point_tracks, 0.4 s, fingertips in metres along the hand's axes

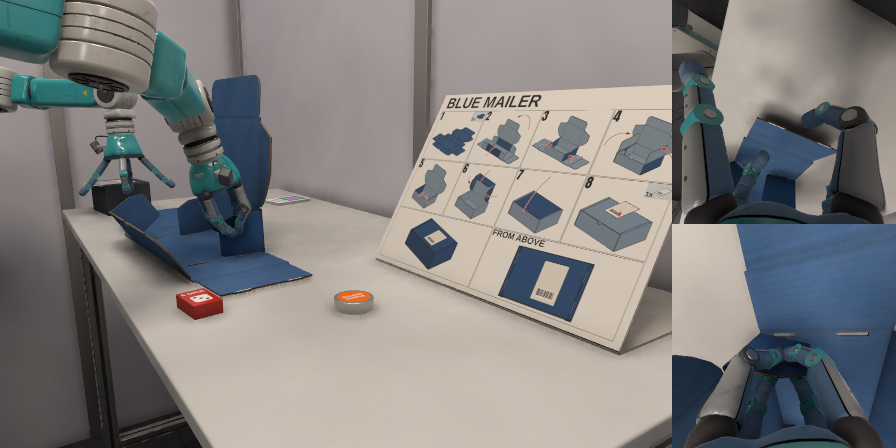R -174 8 900, 27 90 34, -92 14 37, 1, tips 0 -7 121, 7 0 122, 0 7 124, -7 0 121. L -461 -70 1178, 8 99 13, -28 -10 95, 51, tips 0 32 113, 93 0 112, 0 -32 113, -93 0 111. Base. Camera 244, -2 -98 -21
0: (207.5, 161.6, 0.859)
1: (237.9, 227.0, 0.896)
2: (227.5, 228.7, 0.904)
3 thumb: (0.000, -0.007, 0.121)
4 index: (0.007, 0.000, 0.122)
5 middle: (0.000, 0.007, 0.124)
6 ring: (-0.007, 0.000, 0.121)
10: (120.6, 136.9, 1.163)
11: (129.1, 190.7, 1.212)
12: (126.2, 192.0, 1.144)
13 thumb: (0.000, 0.032, 0.113)
14 index: (0.093, 0.000, 0.112)
15 middle: (0.000, -0.032, 0.113)
16 ring: (-0.093, 0.000, 0.111)
base: (0.000, 0.000, 0.000)

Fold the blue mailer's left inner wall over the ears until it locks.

0: (207.4, 167.0, 0.862)
1: (236.3, 232.5, 0.899)
2: (226.3, 234.0, 0.906)
3 thumb: (0.000, 0.018, 0.102)
4 index: (-0.028, 0.000, 0.088)
5 middle: (0.000, -0.030, 0.087)
6 ring: (0.027, 0.000, 0.090)
10: (102.5, 132.2, 1.160)
11: (116.5, 185.0, 1.219)
12: (102.3, 188.7, 1.141)
13 thumb: (0.000, 0.036, 0.117)
14 index: (0.094, 0.000, 0.110)
15 middle: (0.000, -0.036, 0.117)
16 ring: (-0.094, 0.000, 0.110)
